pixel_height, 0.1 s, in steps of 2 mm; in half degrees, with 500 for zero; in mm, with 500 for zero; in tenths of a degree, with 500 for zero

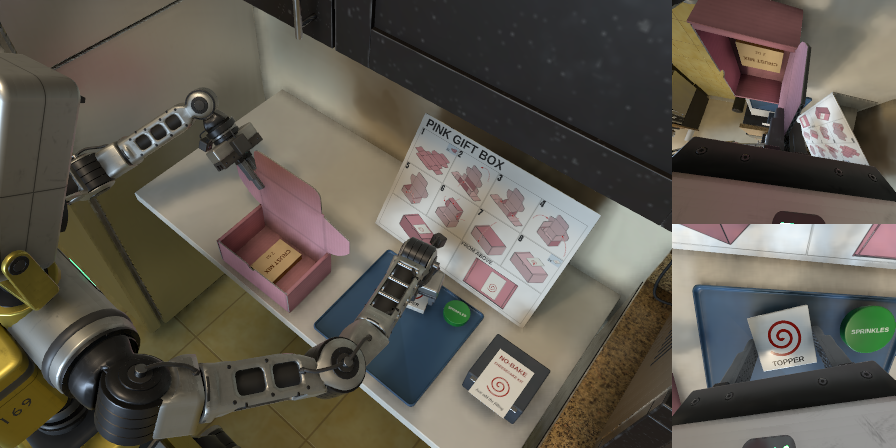R 168 1084 615, 8 98 18, 91 0 -42, 73. L -169 929 805, 55 70 -44, 65 -3 76, 3. Base. Camera 1904, 0 80 60, 100 0 0

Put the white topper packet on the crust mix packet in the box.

R414282431500505500498 L260182488500500500502 B500500500
